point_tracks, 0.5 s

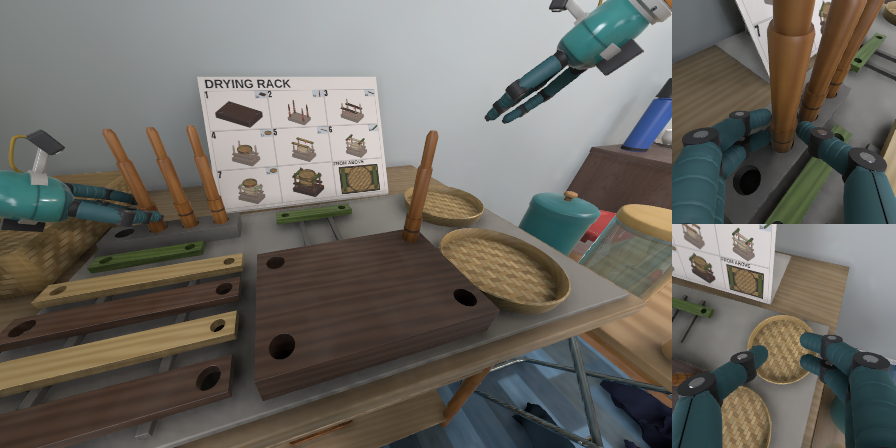R 280 -190 375, -38 35 86, 81 -32 49, 29, tips 0 -24 146, 12 23 147, -12 23 147. L -320 -19 377, 47 11 87, 82 32 -48, 23, tips 0 20 145, 12 -20 146, -12 -20 146. Base. Head -16 33. Camera 264, 0 -84 -55
0: (602.0, 31.9, 0.273)
1: (495.3, 110.8, 0.363)
2: (508.4, 108.6, 0.388)
3: (0.000, -0.024, 0.146)
4: (0.012, 0.023, 0.147)
5: (-0.012, 0.023, 0.147)
10: (25.2, 195.9, 0.273)
11: (150.2, 215.3, 0.367)
12: (139.9, 207.9, 0.388)
13: (0.000, 0.020, 0.145)
14: (0.012, -0.020, 0.146)
15: (-0.012, -0.020, 0.146)
base: (0.000, 0.000, 0.000)
head: (-0.272, 0.579)

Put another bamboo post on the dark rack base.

0: (602.1, 32.0, 0.273)
1: (495.2, 110.8, 0.363)
2: (508.5, 108.5, 0.388)
10: (17.2, 186.7, 0.266)
11: (144.1, 207.1, 0.365)
12: (138.7, 203.3, 0.376)
13: (0.000, 0.004, 0.140)
14: (0.012, -0.007, 0.142)
15: (-0.012, -0.009, 0.143)
